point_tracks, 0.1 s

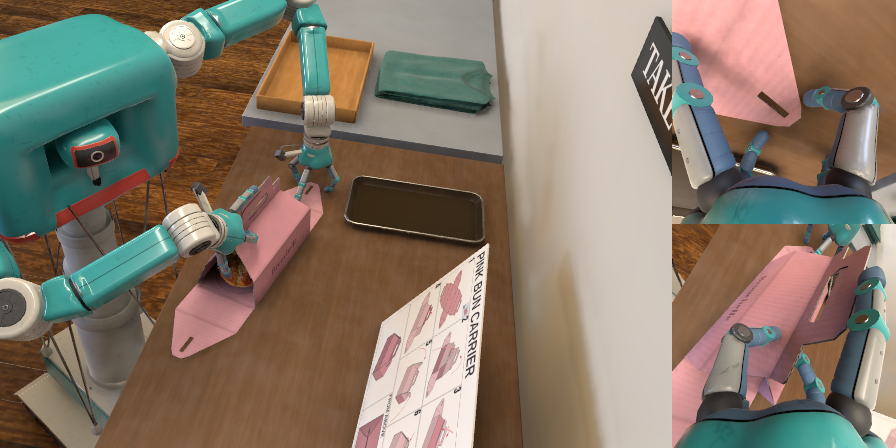R -186 16 1253, 26 3 97, 92 31 -25, 12, tips 0 -14 121, 88 0 115, 0 12 120, -87 0 116. L -56 -96 1575, -8 75 65, -91 -32 26, 57, tips 0 35 117, 97 0 108, 0 -35 117, -91 0 113. Base. Camera 975, 8 -75 -66
0: (213.7, 230.3, 1.137)
1: (233.6, 228.6, 1.257)
2: (247.9, 233.7, 1.249)
3: (0.000, -0.014, 0.121)
4: (0.088, 0.000, 0.115)
5: (0.000, 0.012, 0.120)
6: (-0.087, 0.000, 0.116)
10: (315.0, 144.0, 1.496)
11: (298.3, 179.7, 1.585)
12: (326.3, 189.1, 1.565)
13: (0.000, 0.035, 0.117)
14: (0.097, 0.000, 0.108)
15: (0.000, -0.035, 0.117)
16: (-0.091, 0.000, 0.113)
base: (0.000, 0.000, 0.000)

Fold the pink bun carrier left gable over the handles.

0: (214.7, 232.9, 1.141)
1: (234.8, 231.8, 1.261)
2: (247.3, 236.4, 1.254)
3: (0.000, -0.013, 0.121)
5: (0.000, 0.009, 0.119)
10: (314.7, 146.9, 1.502)
11: (299.7, 182.9, 1.589)
12: (324.8, 191.3, 1.571)
13: (0.000, 0.031, 0.112)
14: (0.096, 0.000, 0.107)
15: (0.000, -0.031, 0.112)
16: (-0.096, 0.000, 0.109)
